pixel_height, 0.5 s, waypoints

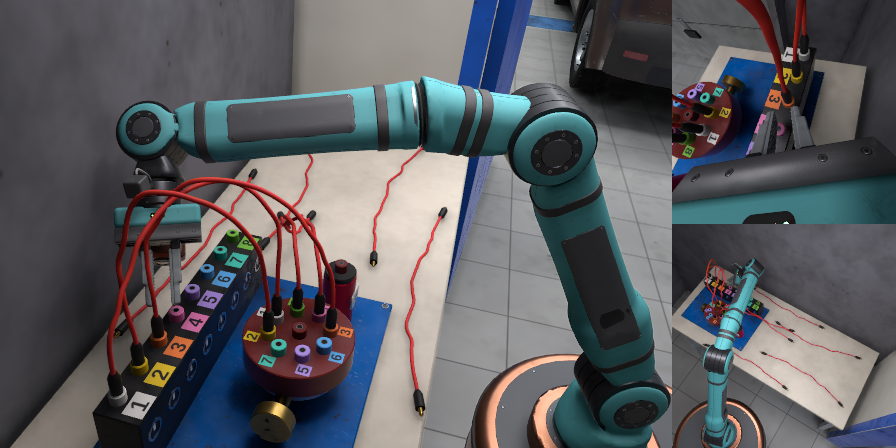R -192 545 603, 15 71 -69, -98 0 -22, 21. Base. Camera 704, 4 56 83, 100 -7 0

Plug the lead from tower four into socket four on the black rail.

R215205171565505513503 B500500500
